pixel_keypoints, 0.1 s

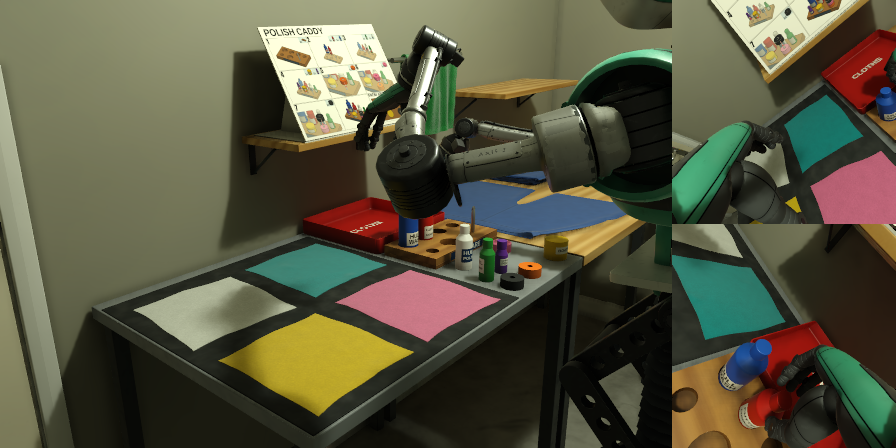R 229 -54 1597, 3 95 30, -97 -4 22, 39, tips 15 19 124, 21 72 125, 4 73 126, -12 73 122, -27 73 110. L 114 -155 1227, 3 95 31, 74 18 -65, 96, tips 15 12 123, 21 -106 124, 4 -106 125, -12 -107 122, -28 -104 102. Base. Camera 1365, -3 -95 -30

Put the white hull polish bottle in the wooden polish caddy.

R587401500595469501576467499t500501500i500500500m500500499r500500500l500503500 L555293500 B500500500
